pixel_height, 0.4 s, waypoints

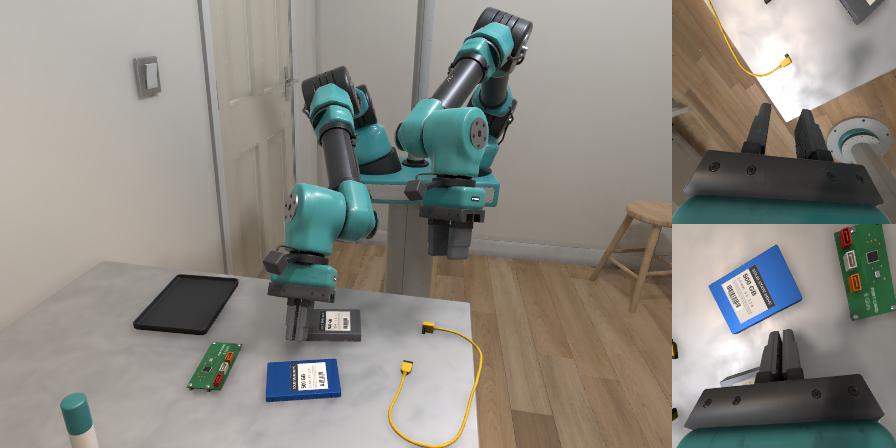R -58 435 608, -11 83 -54, -98 0 20, 3. L 185 344 709, -6 95 -32, -54 24 81, 32. Camera 462, 0 39 92, 100 0 0

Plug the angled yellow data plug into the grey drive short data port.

R293316028507526498503 L447249118
